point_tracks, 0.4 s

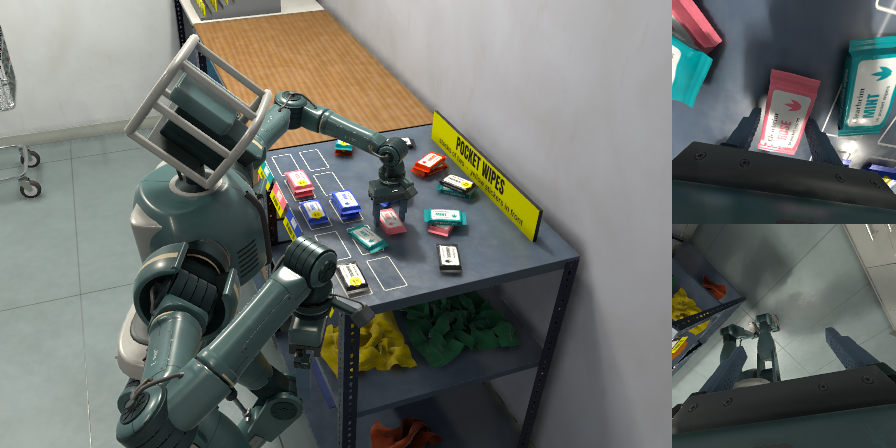R -40 223 1087, -1 81 58, -15 58 -80, 110. L 144 -13 1822, 0 81 58, -95 18 -25, 62. Base. Camera 1065, 1 -81 -58
0: (309.9, 306.2, 1.017)
1: (317.4, 332.8, 1.140)
2: (302.8, 392.7, 1.035)
10: (390.5, 180.5, 1.752)
11: (374.1, 220.9, 1.812)
12: (402.3, 215.6, 1.832)
base: (0.000, 0.000, 0.000)

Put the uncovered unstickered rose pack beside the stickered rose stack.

0: (309.8, 306.1, 1.017)
1: (317.3, 332.8, 1.140)
2: (302.8, 392.7, 1.035)
10: (390.5, 179.3, 1.750)
11: (377.3, 219.2, 1.812)
12: (399.2, 215.1, 1.828)
